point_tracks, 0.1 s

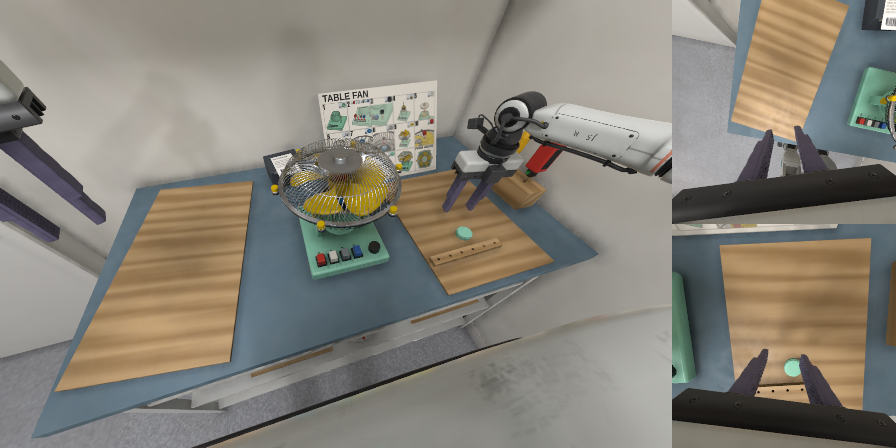R 342 -51 624, 0 61 79, 100 -7 6, 58. L -344 -4 291, 0 65 76, 81 -45 38, 39. Base. Head -15 50. Camera 533, 0 -65 -76
0: (480.1, 170.5, 0.528)
1: (444.2, 205.6, 0.621)
2: (471.1, 203.7, 0.626)
10: (-52.0, 131.3, 0.199)
11: (97.3, 210.2, 0.302)
12: (40.4, 230.2, 0.280)
base: (0.000, 0.000, 0.000)
head: (-0.270, 0.869)

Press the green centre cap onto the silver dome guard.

0: (490.6, 185.3, 0.530)
1: (454.2, 219.7, 0.620)
2: (480.7, 217.0, 0.626)
10: (-51.7, 131.3, 0.200)
11: (97.4, 210.2, 0.302)
12: (40.4, 230.1, 0.280)
head: (-0.268, 0.868)
